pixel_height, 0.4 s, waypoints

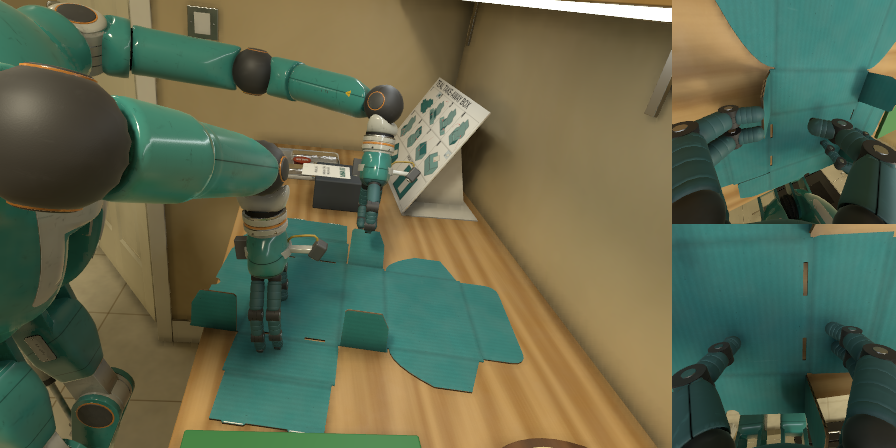R -40 447 545, 15 99 -2, -6 -1 -100, 98, tips 0 -58 145, 12 53 147, -12 62 145. L 103 394 738, -2 92 -40, -6 -40 -91, 42, tips 0 32 129, 12 -27 129, -12 -27 129. Base. Camera 466, 5 46 89, 99 -11 0

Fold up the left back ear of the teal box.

R274320008501500500498t500501501i500503500m500496502 L366239075499500500503t500500500i500496503m500497503 B500500500
